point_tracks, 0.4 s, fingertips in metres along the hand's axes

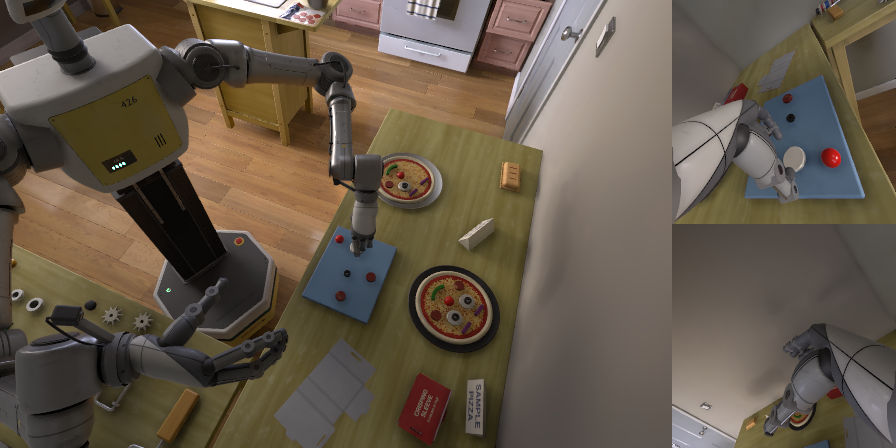R -123 119 501, 66 -52 54, 74 55 -37, 104, tips 9 -10 133, 25 112 135, 7 113 135, -11 113 131. L 63 57 1075, 0 56 83, 5 -83 56, 31, tips 14 -18 123, 16 -83 124, 7 -47 80, -11 -44 71. Camera 1831, 0 -54 -84
0: (167.6, 374.0, 0.436)
1: (218.6, 281.9, 0.524)
2: (277.1, 339.4, 0.478)
3 thumb: (0.009, -0.010, 0.133)
4 index: (0.025, 0.112, 0.135)
5 middle: (0.007, 0.113, 0.135)
6 ring: (-0.011, 0.113, 0.131)
10: (358.7, 219.0, 0.976)
11: (356.5, 234.8, 1.089)
12: (356.2, 249.6, 1.061)
13 thumb: (0.014, -0.018, 0.123)
14 index: (0.016, -0.083, 0.124)
15 middle: (0.007, -0.047, 0.080)
16 ring: (-0.011, -0.044, 0.071)

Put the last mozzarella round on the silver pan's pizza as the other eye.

0: (167.4, 373.7, 0.436)
1: (218.4, 281.6, 0.525)
2: (276.9, 339.1, 0.478)
10: (358.8, 219.4, 0.979)
11: (356.5, 235.2, 1.092)
12: (356.2, 249.8, 1.064)
15 middle: (0.006, -0.047, 0.080)
